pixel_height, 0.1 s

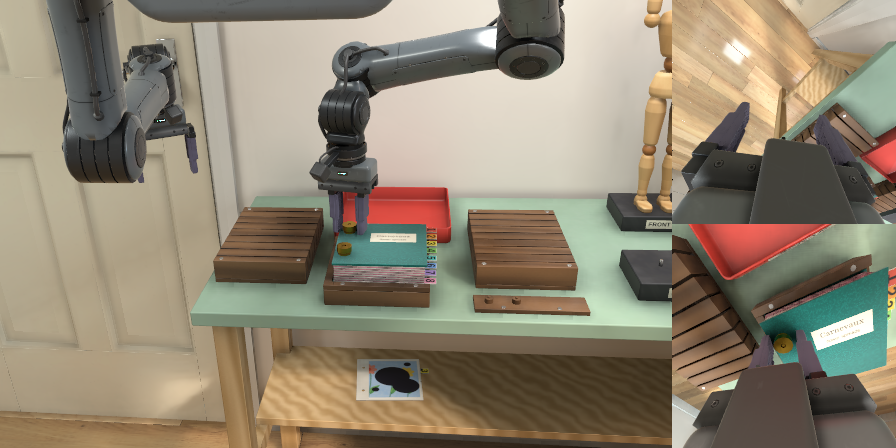R 5 512 1082, 1 100 0, 94 -1 -34, 35. L -351 452 1235, 0 100 0, 92 0 39, 94. Base. Camera 599, -2 43 90, 100 4 0

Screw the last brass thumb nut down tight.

R349216101500479500500 L166169147
